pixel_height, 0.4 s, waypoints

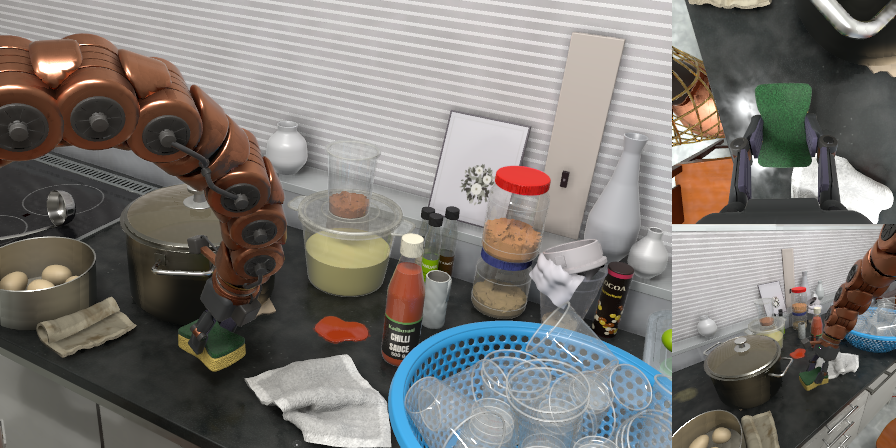R -156 645 888, -31 91 28, 67 0 74, 48. Camera 725, 2 45 90, 100 -6 0

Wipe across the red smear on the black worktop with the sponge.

R242323085501534500499
